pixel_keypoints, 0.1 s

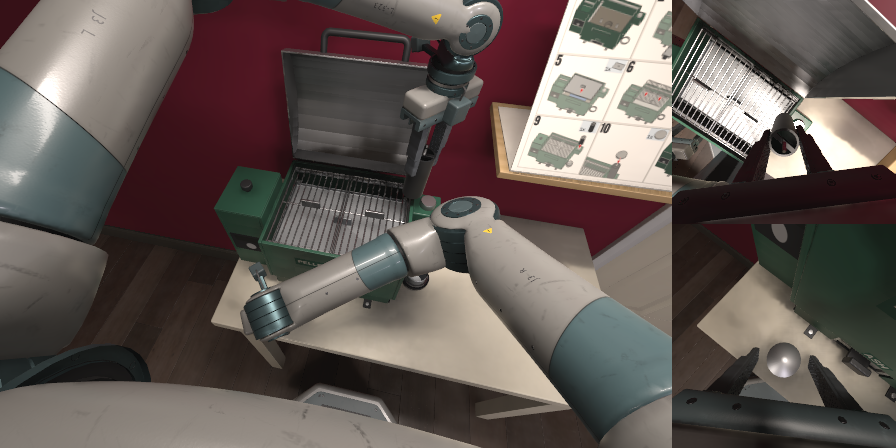R -131 214 747, -10 27 96, 95 -25 17, 88. L 171 -122 620, 0 57 82, 84 -44 31, 44. Base. Head 12 55. Camera 760, 0 -57 -82

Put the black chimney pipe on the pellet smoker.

R441631500 L621339509612407505593423511 B500500500
